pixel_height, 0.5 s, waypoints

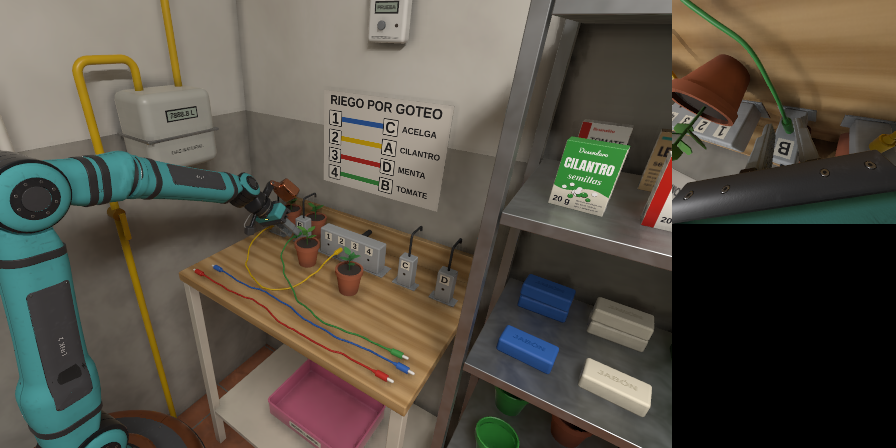R -133 590 1075, 61 75 24, -73 43 53, 27. Camera 654, 1 46 89, 100 -2 0

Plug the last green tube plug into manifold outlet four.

R281231124502535514500
